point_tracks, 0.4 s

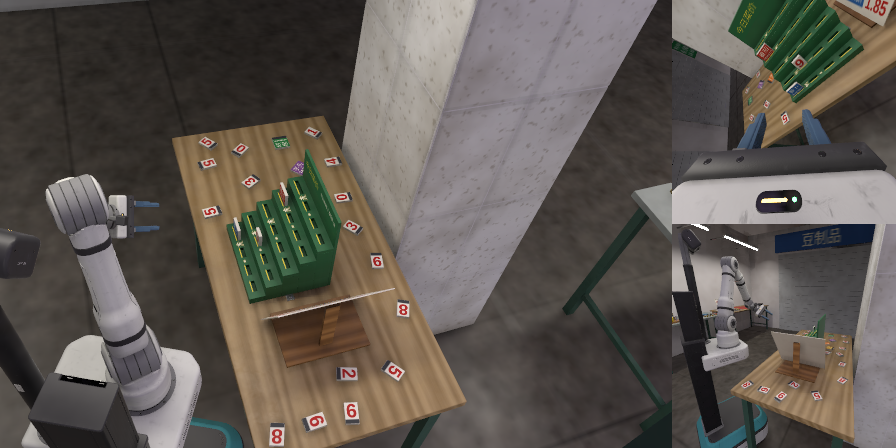R -501 -21 1647, 65 -2 76, -1 100 3, 52. Base. Camera 1572, 11 -63 -77
0: (111.9, 215.8, 1.556)
1: (152.7, 202.4, 1.646)
2: (152.7, 228.6, 1.648)
base: (0.000, 0.000, 0.000)

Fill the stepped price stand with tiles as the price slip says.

0: (127.4, 205.3, 1.627)
1: (170.8, 202.0, 1.707)
2: (161.1, 223.9, 1.722)
